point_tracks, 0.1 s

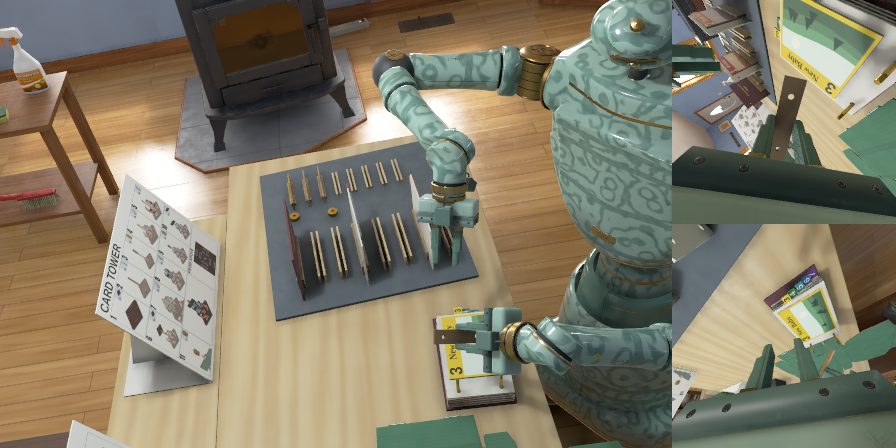R 218 66 1487, 0 96 28, 92 11 -37, 28. L 231 204 1364, -55 6 83, -3 100 -9, 25. Base. Camera 1257, -16 -72 -67
0: (447.7, 197.8, 1.452)
1: (433.4, 255.0, 1.495)
2: (457.1, 258.1, 1.478)
10: (512.0, 340.5, 1.264)
11: (462.3, 348.2, 1.362)
12: (462.7, 323.3, 1.366)
base: (0.000, 0.000, 0.000)

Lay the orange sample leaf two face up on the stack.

0: (436.9, 181.9, 1.481)
1: (425.2, 236.2, 1.536)
2: (448.9, 237.3, 1.525)
10: (508.6, 336.9, 1.248)
11: (469.1, 352.7, 1.351)
12: (467.9, 333.2, 1.359)
